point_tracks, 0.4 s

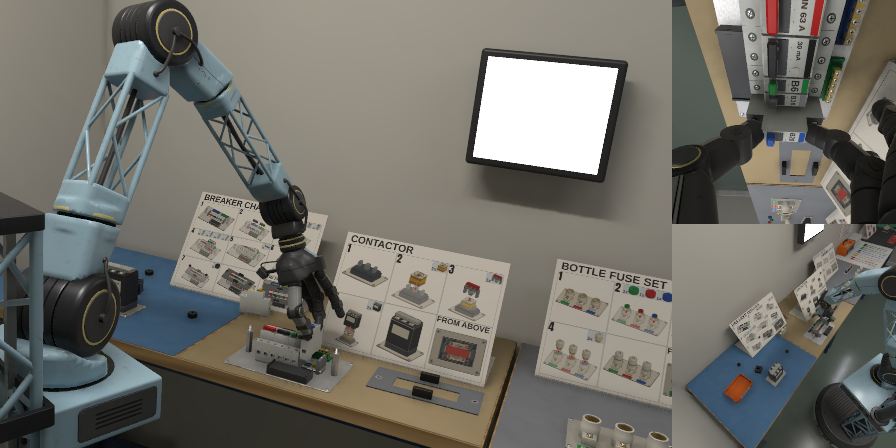R -54 228 1490, 23 97 9, 37 -18 91, 38, tips 0 -31 175, 30 94 176, 0 30 177, -30 96 176. Base. Camera 680, 11 -97 -23
0: (298.7, 272.5, 1.479)
1: (306.1, 327.5, 1.464)
2: (316.3, 319.5, 1.516)
3: (0.000, -0.031, 0.175)
4: (0.030, 0.094, 0.176)
5: (0.000, 0.030, 0.177)
6: (-0.030, 0.096, 0.176)
base: (0.000, 0.000, 0.000)

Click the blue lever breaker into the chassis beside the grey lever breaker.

0: (296.2, 282.4, 1.485)
1: (304.8, 336.1, 1.477)
2: (312.2, 329.9, 1.517)
3: (0.000, 0.002, 0.160)
5: (0.000, -0.021, 0.149)
